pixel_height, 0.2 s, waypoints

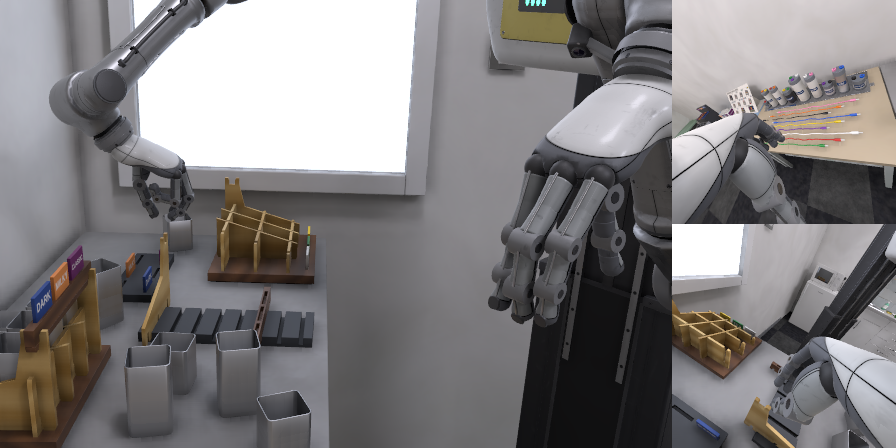R -285 361 1139, -2 98 21, 99 0 11, 15, tips 16 35 134, 26 66 136, 7 66 135, -11 44 71. L 172 188 469, 0 100 0, 75 0 66, 104, tips 9 10 133, 25 -112 135, 6 -113 135, -11 -113 131. Base. Camera 560, 1 31 95, 100 -4 0

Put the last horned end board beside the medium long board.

R155233163500511501500t500500500i500500500r500500500 L560274372500500500500 B500500500
